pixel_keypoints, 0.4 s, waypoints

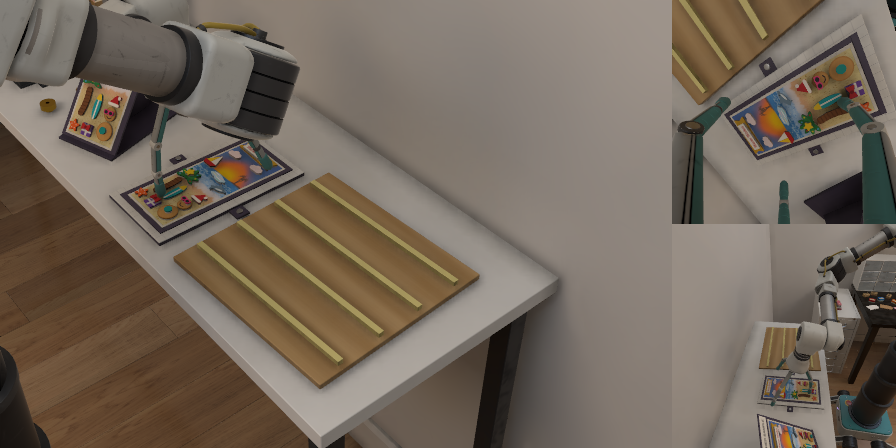R -196 -107 1486, 17 65 74, -93 -15 35, 175, tips 0 -96 200, 83 49 200, -83 48 200. Base. Camera 925, 0 -76 -65

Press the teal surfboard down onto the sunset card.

R354308499i500500500m500500500 B500500500
